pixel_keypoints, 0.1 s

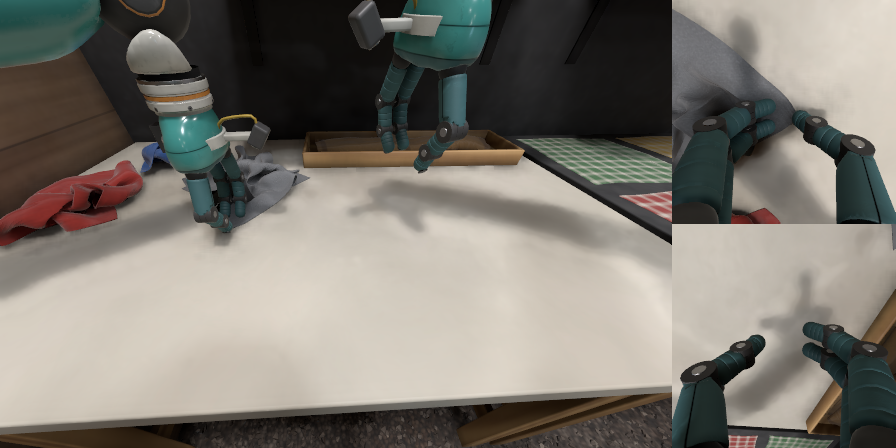R 91 -94 278, 0 70 71, -39 -66 65, 36, tips 0 -27 146, 12 26 147, -12 26 147. L -161 -12 335, 0 75 66, 6 66 -75, 16, tips 0 17 145, 12 -16 146, -12 -16 146. Base. Head -3 40. Camera 223, 0 -77 -64

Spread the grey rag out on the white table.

R604190500587403495558371505t500500500i500500500m500500500 L359366502389496510395479494t500495500i500504500m500504500 B500500500 E501499
